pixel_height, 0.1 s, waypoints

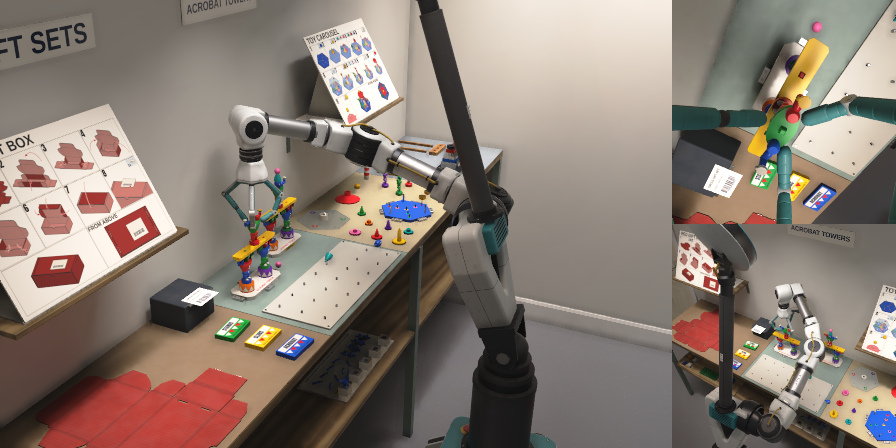R -216 842 1863, 0 100 0, 90 0 -44, 38, tips 0 -25 167, 22 13 167, -22 13 168. Camera 1002, 0 40 91, 100 0 0

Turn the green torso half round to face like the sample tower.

R254235146500500501500t500500500i500500500m500500500
